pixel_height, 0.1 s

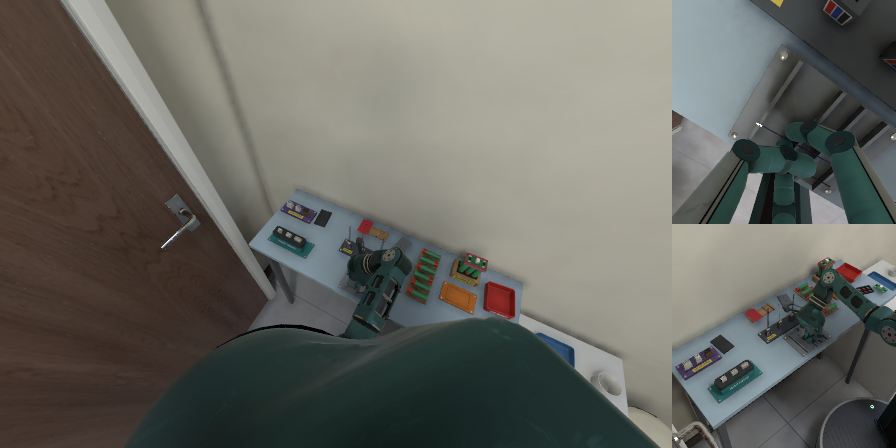R 72 804 324, -9 99 5, 90 10 -42, 14, tips 0 22 124, 10 6 152, -10 6 152. Base. Head -35 55. Camera 824, 0 82 57, 100 0 0

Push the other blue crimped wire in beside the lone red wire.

R356280018500500500486t500500500i493496496m507496496 B500500500
